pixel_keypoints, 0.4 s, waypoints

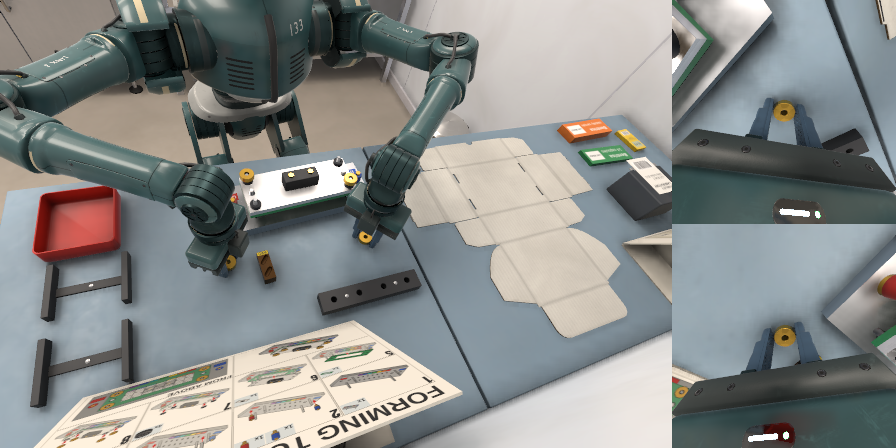R -201 70 613, -14 53 84, 28 -79 55, 30. L 61 26 690, -15 54 83, 85 50 -17, 30. Base. Camera 1440, 16 -54 -83

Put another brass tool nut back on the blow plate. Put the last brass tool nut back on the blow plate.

R380504497387567504395542491 L544466496536523498521510495 B500500500
